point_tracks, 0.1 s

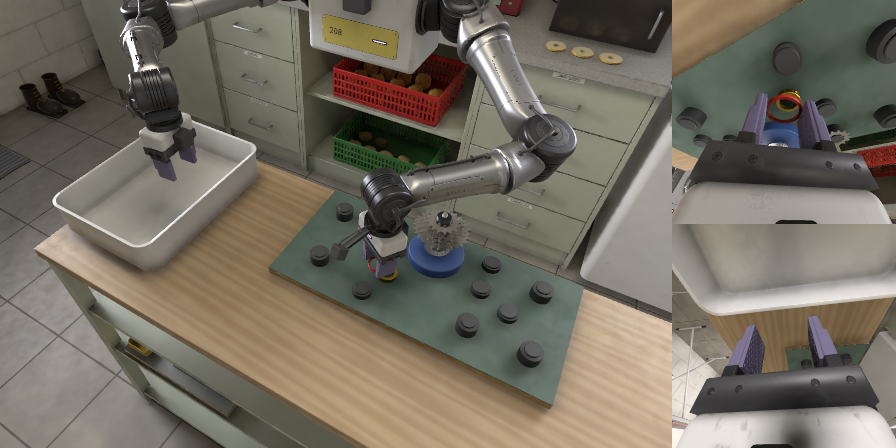R -331 -124 981, 0 69 72, 45 -64 62, 55. L 85 73 926, 0 70 72, -42 -65 63, 40. Base. Camera 813, 0 -69 -72
0: (161.5, 114.0, 0.895)
1: (164.5, 173.9, 0.958)
2: (188.1, 153.6, 1.005)
10: (382.8, 216.9, 0.840)
11: (371.0, 249.4, 0.945)
12: (385.7, 270.7, 0.907)
base: (0.000, 0.000, 0.000)

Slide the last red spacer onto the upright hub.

0: (161.4, 114.0, 0.894)
1: (164.4, 173.9, 0.958)
2: (188.0, 153.6, 1.004)
10: (403.4, 191.7, 0.822)
11: (390.6, 229.4, 0.924)
12: (403.4, 246.4, 0.893)
